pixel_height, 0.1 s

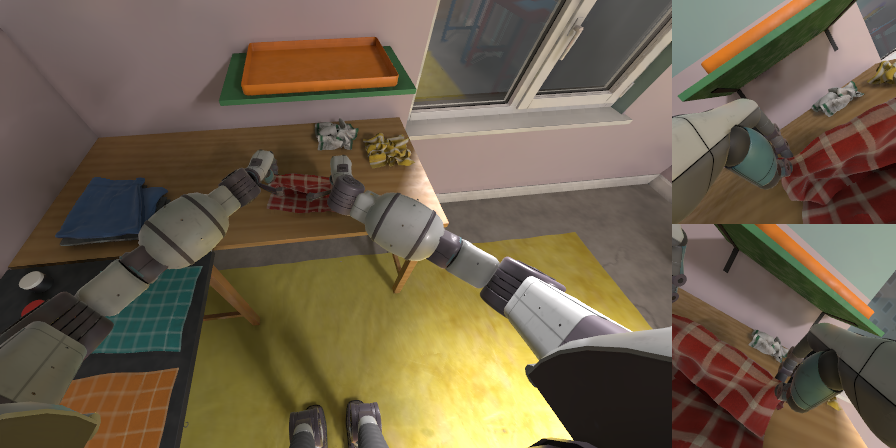R 10 639 653, 1 89 46, 3 -46 89, 0, tips 23 51 151, 31 70 154, 6 71 154. L -231 639 678, 2 89 46, -2 46 -89, 0, tips 22 -51 151, 30 -68 154, 6 -65 152. Base. Head -6 54. Camera 749, 0 81 58, 100 0 0

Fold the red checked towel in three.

R338186086505500499500t502524490i498483493m500492497 L272182084505500500500t503476489i499519492m500505498 B500500500 E500500
